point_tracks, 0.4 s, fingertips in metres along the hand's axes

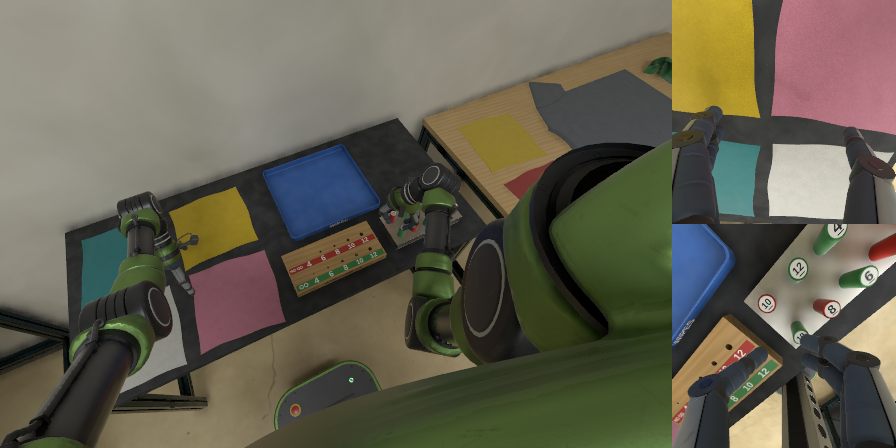R 190 -6 962, 2 50 87, 97 21 -14, 35, tips 0 -27 146, 12 26 146, -12 26 146. L -445 133 918, 0 50 86, 43 78 -45, 126, tips 0 75 145, 12 -74 147, -12 -74 147. Base. Camera 945, 0 -50 -86
0: (403.0, 199.1, 0.858)
1: (387.6, 219.1, 0.966)
2: (405.4, 222.8, 0.958)
3 thumb: (0.000, -0.027, 0.146)
4 index: (0.012, 0.026, 0.146)
5 middle: (-0.012, 0.026, 0.146)
10: (165.2, 250.6, 0.814)
11: (189.8, 289.6, 0.885)
12: (179.3, 247.7, 0.951)
13 thumb: (0.000, 0.075, 0.145)
14 index: (0.012, -0.074, 0.147)
15 middle: (-0.012, -0.074, 0.147)
base: (0.000, 0.000, 0.000)

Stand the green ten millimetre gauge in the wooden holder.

0: (412.2, 202.4, 0.868)
1: (395.4, 220.6, 0.978)
2: (412.4, 227.3, 0.966)
10: (165.2, 250.6, 0.814)
11: (189.8, 289.6, 0.884)
12: (179.3, 247.7, 0.951)
